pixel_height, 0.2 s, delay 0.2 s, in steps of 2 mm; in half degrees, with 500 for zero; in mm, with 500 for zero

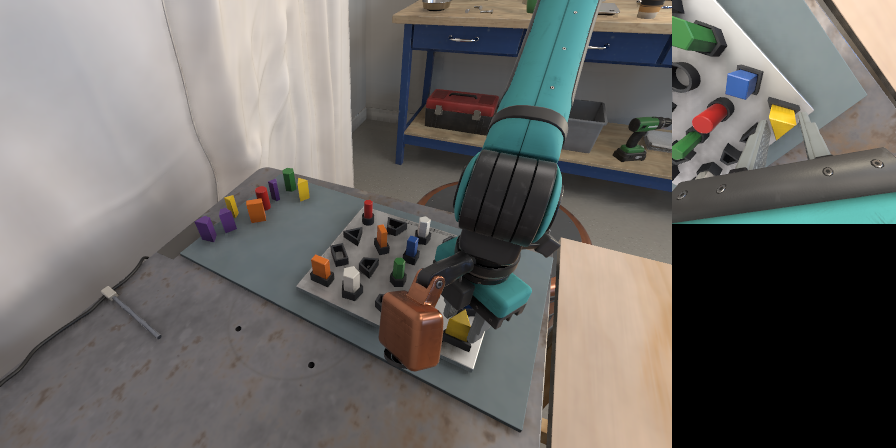R 159 437 277, 0 100 0, 49 0 -87, 37. Camera 1244, -4 65 75, 100 6 0

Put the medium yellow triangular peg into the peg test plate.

R428270424500499500500
